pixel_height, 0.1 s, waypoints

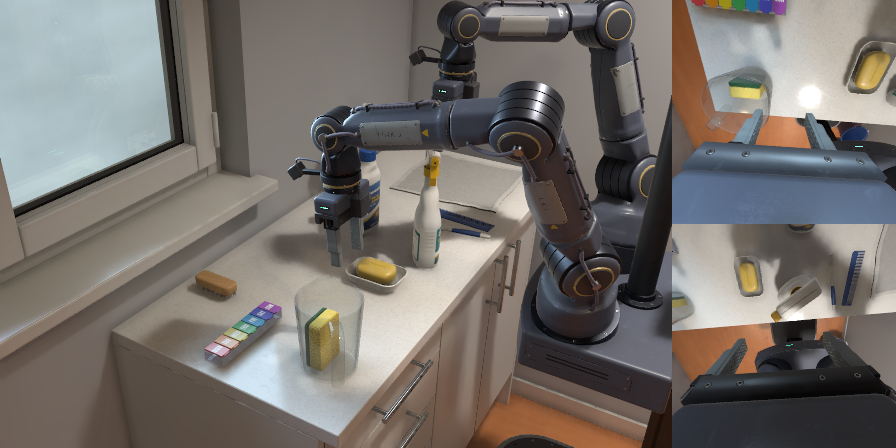R 230 495 1304, 0 100 0, 53 0 85, 110. L 21 621 1062, 8 99 -6, 53 1 85, 60. Camera 813, 0 47 88, 100 0 0

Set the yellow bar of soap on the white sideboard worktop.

R450135317500500500500 L354247170502500502500
